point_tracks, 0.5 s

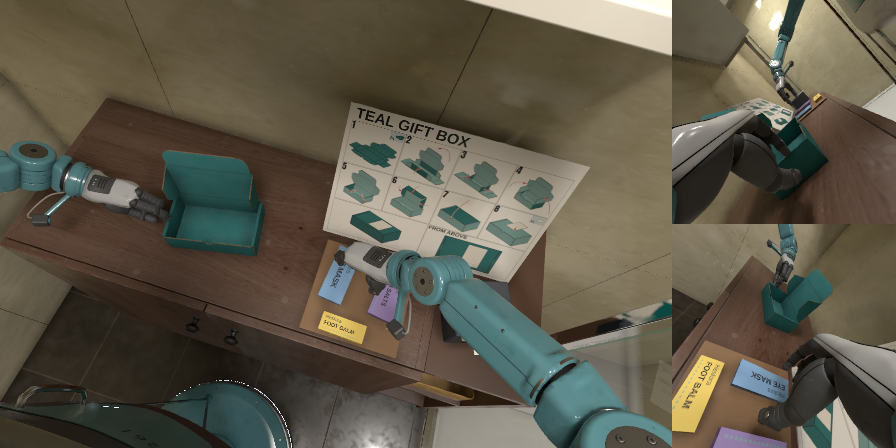R 40 98 746, -10 39 91, -75 -64 19, 43, tips 15 7 124, 15 87 125, 6 44 74. L -362 -13 796, 44 44 78, -89 9 45, 13, tips 15 -27 125, 15 -66 125, 7 -43 74. Base. Camera 797, 8 -43 -90
0: (367.0, 254.3, 0.636)
1: (368.7, 285.4, 0.740)
2: (343.5, 263.4, 0.752)
3: (0.015, 0.007, 0.124)
4: (0.015, 0.087, 0.125)
5: (0.006, 0.044, 0.074)
10: (103.3, 186.3, 0.702)
11: (151.2, 217.4, 0.804)
12: (162.2, 215.9, 0.789)
13: (0.015, -0.027, 0.125)
14: (0.015, -0.066, 0.125)
15: (0.007, -0.043, 0.074)
base: (0.000, 0.000, 0.000)

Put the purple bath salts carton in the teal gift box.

0: (408.0, 264.2, 0.650)
1: (407.2, 292.0, 0.755)
2: (377.1, 277.8, 0.762)
3: (0.015, 0.006, 0.124)
10: (105.0, 188.9, 0.709)
11: (153.4, 219.4, 0.808)
12: (160.2, 218.6, 0.800)
14: (0.017, -0.055, 0.123)
